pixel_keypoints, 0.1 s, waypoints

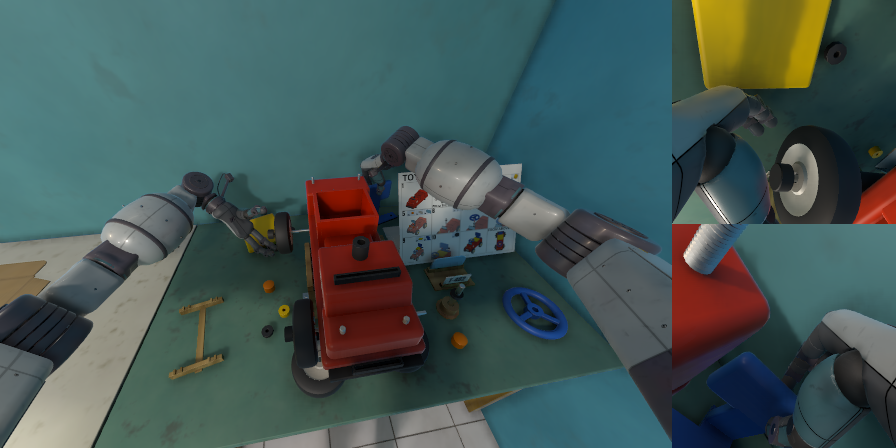R 149 -142 866, 21 61 77, -52 -60 61, 18, tips 21 31 153, 23 84 155, 9 55 93. L -210 25 709, 93 25 -28, 0 -75 -66, 119, tips 21 28 143, 30 -144 144, 5 -144 145. Base. Head -9 41. Camera 1413, 0 -75 -66

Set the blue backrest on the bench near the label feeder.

R535406501539447505535441496t501504500i501496500m500499500 L403497500t500500499i500499500m500499500 B500500500 E499500
